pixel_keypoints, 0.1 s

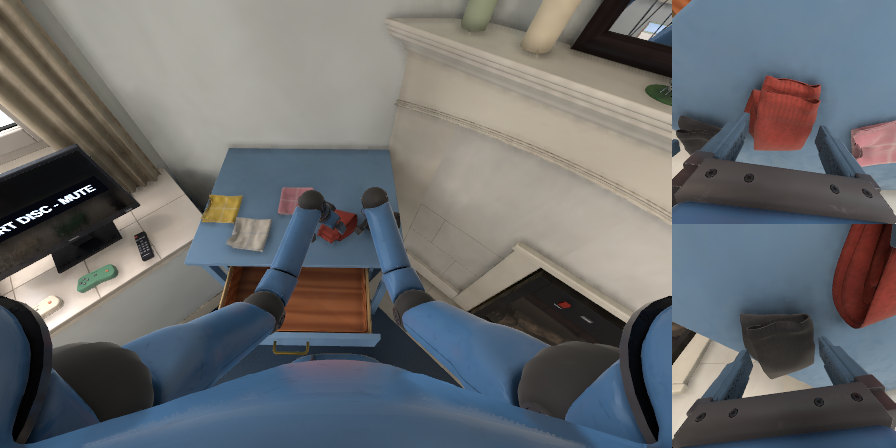R 163 -10 926, 23 27 93, -82 -46 34, 92. L -16 -1 920, 24 27 93, -82 -46 34, 92. Base. Head 0 56. Camera 988, 0 -56 -83

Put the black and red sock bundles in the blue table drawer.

R540480515556505512529486513 L485484515484489513507509512 B500500500
